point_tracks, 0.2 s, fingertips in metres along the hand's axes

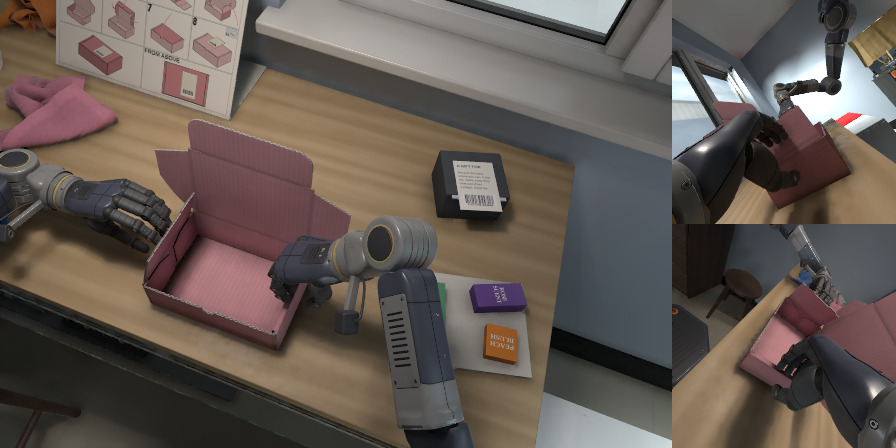R -55 112 797, -9 55 83, -94 -33 11, 23, tips 15 28 124, 21 66 126, 4 66 125, -12 66 122, -28 69 110. L -295 28 831, 71 60 38, -62 26 74, 51, tips 15 -13 125, 21 -79 125, 4 -81 125, -12 -81 122, -27 -83 109. Base. Camera 807, 8 -57 -82
0: (301.8, 257.3, 0.698)
1: (311.8, 301.7, 0.795)
2: (285.3, 291.7, 0.800)
3 thumb: (0.015, 0.028, 0.124)
4 index: (0.021, 0.066, 0.126)
5 middle: (0.004, 0.066, 0.125)
6 ring: (-0.012, 0.066, 0.122)
7 little: (-0.028, 0.069, 0.110)
10: (80.5, 193.6, 0.786)
11: (140.3, 245.8, 0.858)
12: (156.5, 234.9, 0.805)
13 thumb: (0.015, -0.013, 0.125)
14 index: (0.021, -0.079, 0.125)
15 middle: (0.004, -0.081, 0.125)
16 ring: (-0.012, -0.081, 0.122)
17 little: (-0.027, -0.083, 0.109)
base: (0.000, 0.000, 0.000)

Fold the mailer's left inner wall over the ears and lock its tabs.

0: (300.3, 260.2, 0.708)
1: (314.4, 305.9, 0.803)
2: (282.1, 294.1, 0.810)
5 middle: (0.002, 0.086, 0.131)
6 ring: (-0.012, 0.067, 0.122)
10: (86.2, 196.0, 0.786)
11: (146.0, 247.9, 0.858)
12: (162.4, 236.8, 0.804)
14 index: (0.021, -0.080, 0.126)
16 ring: (-0.012, -0.082, 0.122)
